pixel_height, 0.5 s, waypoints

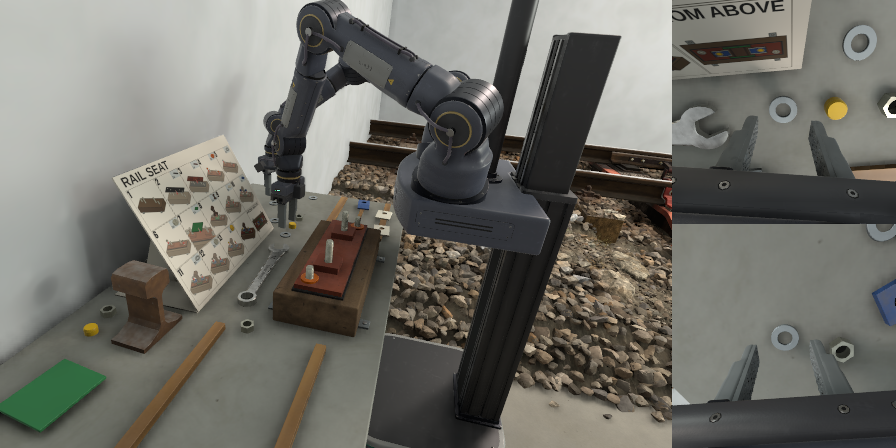R -173 462 1255, 0 100 1, -61 1 -79, 48. L -104 464 1021, -1 100 0, 39 0 92, 48. Base. Camera 514, 3 42 91, 100 -8 0

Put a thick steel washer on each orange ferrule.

R273200013499500501500 L285231011500500500500 B500500500
